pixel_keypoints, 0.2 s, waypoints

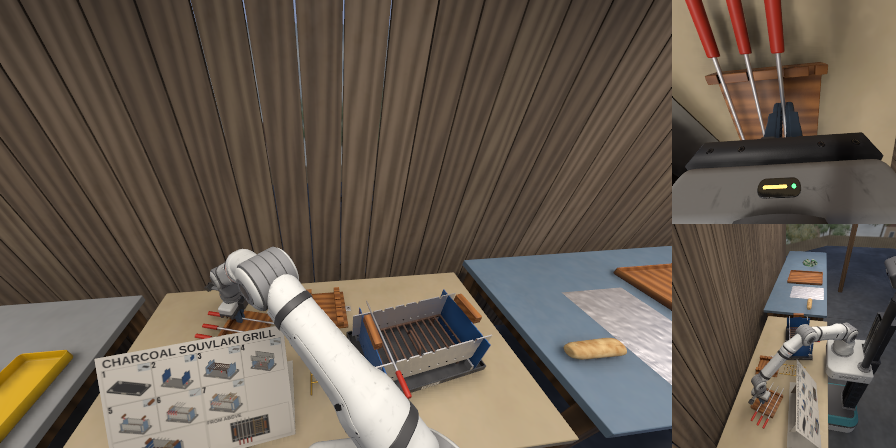R -360 354 843, 0 84 54, 16 -53 83, 5. Base. Camera 799, 0 -84 -54

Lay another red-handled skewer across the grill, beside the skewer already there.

R404597471411633479412628468 B500500500
